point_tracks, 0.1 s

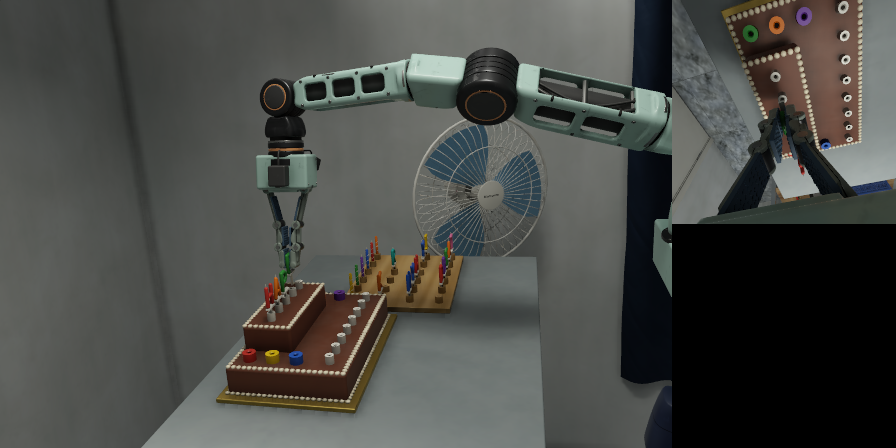R -83 59 1172, 2 99 11, 96 1 -29, 6. Base. Camera 539, -8 -96 -27
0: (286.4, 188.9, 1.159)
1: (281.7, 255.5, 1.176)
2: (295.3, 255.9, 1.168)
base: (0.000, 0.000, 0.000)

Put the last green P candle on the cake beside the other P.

0: (286.5, 190.0, 1.160)
1: (283.4, 256.6, 1.175)
2: (293.8, 256.9, 1.170)
